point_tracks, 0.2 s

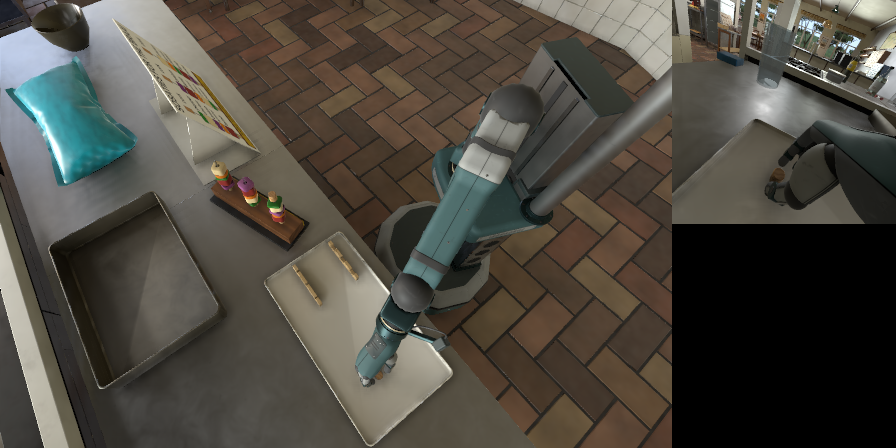R 94 324 710, 20 67 72, -83 50 -23, 15, tips 15 26 124, 15 68 126, 7 43 74. Camera 810, -1 -44 -90
0: (371.7, 352.3, 0.624)
1: (385.0, 368.9, 0.714)
2: (372.0, 378.8, 0.706)
3: (0.015, 0.026, 0.124)
4: (0.015, 0.068, 0.126)
5: (0.007, 0.043, 0.074)

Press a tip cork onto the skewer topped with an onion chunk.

0: (371.5, 351.8, 0.628)
1: (384.8, 368.4, 0.718)
2: (371.8, 378.4, 0.710)
3: (0.015, 0.025, 0.125)
4: (0.015, 0.068, 0.125)
5: (0.007, 0.043, 0.073)
